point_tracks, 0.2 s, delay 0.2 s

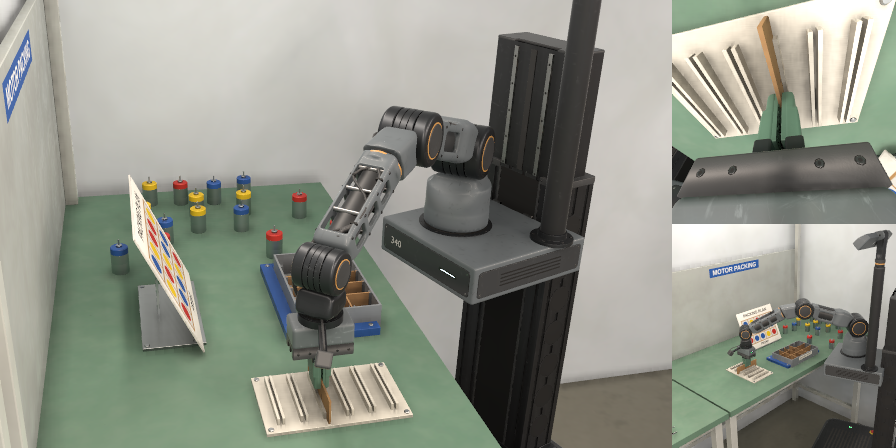R -27 239 1274, -3 92 40, -97 7 -24, 2. Base. Camera 770, 3 -92 -40
0: (319.7, 308.0, 1.226)
1: (324.7, 373.8, 1.277)
2: (311.3, 375.5, 1.272)
base: (0.000, 0.000, 0.000)

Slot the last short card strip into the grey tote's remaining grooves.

0: (320.5, 272.1, 1.213)
1: (324.9, 340.5, 1.263)
2: (312.3, 341.4, 1.259)
